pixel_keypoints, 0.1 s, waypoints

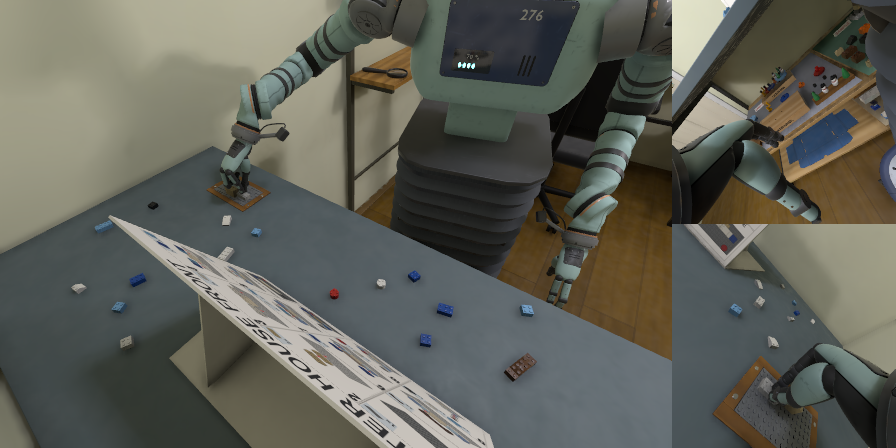R -225 -82 777, 2 74 67, -65 52 -56, 0, tips 12 32 106, 14 40 104, 5 36 62. L 499 150 759, 4 73 68, 40 -64 66, 81, tips 13 10 103, 18 -89 104, 3 -90 105. Base. Camera 1286, -4 -73 -68

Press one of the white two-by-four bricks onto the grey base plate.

R394385510411449511404454511t500505499i500502500m500500501 L735543500711571499713620499 B500500500
